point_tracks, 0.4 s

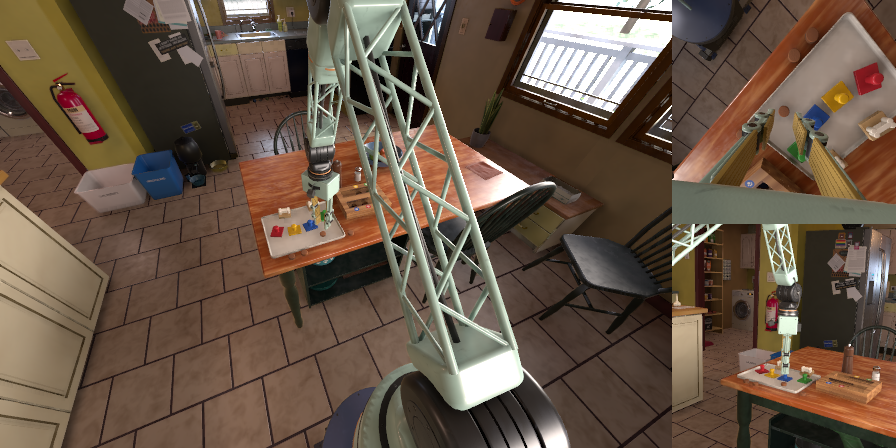R -58 -12 1059, -1 70 71, -84 -39 38, 38. Camera 838, 0 -70 -71
0: (320.5, 198.5, 0.974)
1: (327.0, 222.9, 1.048)
2: (316.0, 217.6, 1.070)

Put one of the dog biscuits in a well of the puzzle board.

0: (320.3, 200.5, 0.978)
1: (327.0, 224.5, 1.053)
2: (316.0, 219.3, 1.075)
